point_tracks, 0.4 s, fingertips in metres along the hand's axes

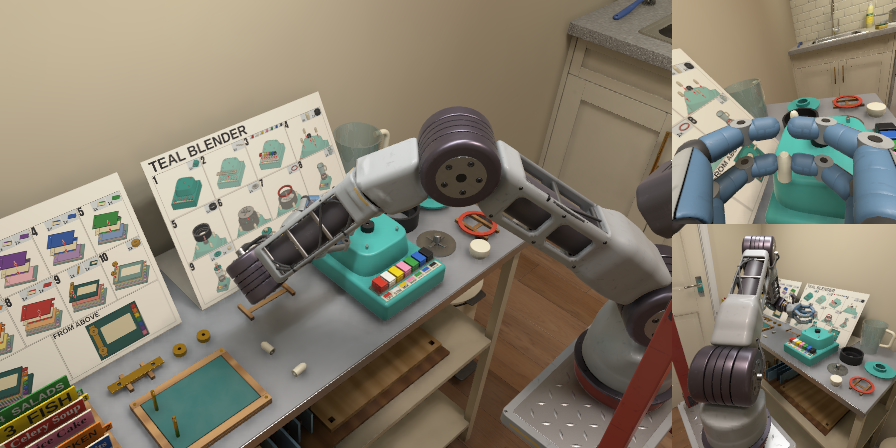R 3 -21 1242, 52 -40 75, 81 52 -28, 5, tips 19 -11 131, 18 11 131, -18 12 131, -18 -13 131. Base. Camera 924, 2 -77 -63
0: (301.3, 238.6, 1.152)
1: (331.0, 208.6, 1.246)
2: (341.7, 215.4, 1.239)
3 thumb: (0.019, -0.011, 0.131)
4 index: (0.018, 0.011, 0.131)
5 middle: (-0.018, 0.012, 0.131)
6 ring: (-0.018, -0.013, 0.131)
base: (0.000, 0.000, 0.000)

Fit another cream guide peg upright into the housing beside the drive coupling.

0: (305.8, 235.5, 1.184)
1: (334.6, 199.9, 1.269)
2: (345.7, 204.3, 1.259)
5 middle: (-0.018, 0.004, 0.126)
6 ring: (-0.018, -0.004, 0.126)
